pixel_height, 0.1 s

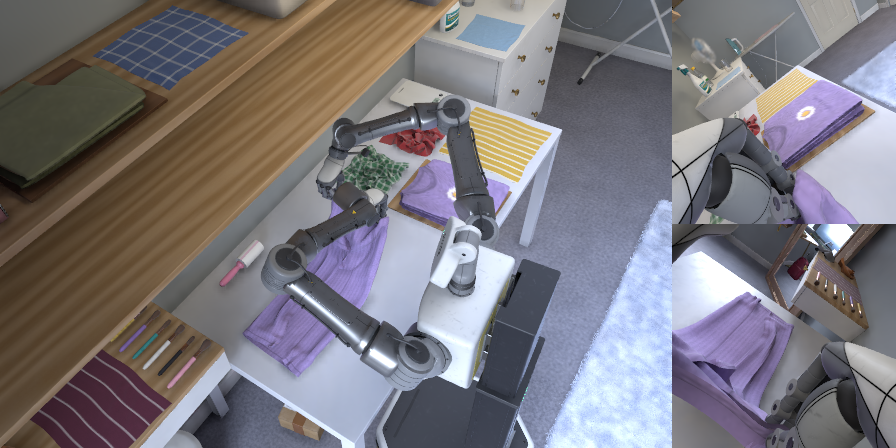R -109 1441 1406, 5 100 6, -64 8 -76, 0, tips 16 35 134, 25 51 134, 6 51 135, -12 51 132. L 34 1441 1298, 5 100 6, -59 8 -81, 0, tips 17 -44 135, 25 -57 136, 9 -56 136, -11 -52 131. Base. Camera 1685, -5 75 66, 100 7 0

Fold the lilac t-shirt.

R334195247500500499500t505539481i493479489m499488493r500500500 L378217247500500500500t507456474i494524487m497514492r500500500 B500500500
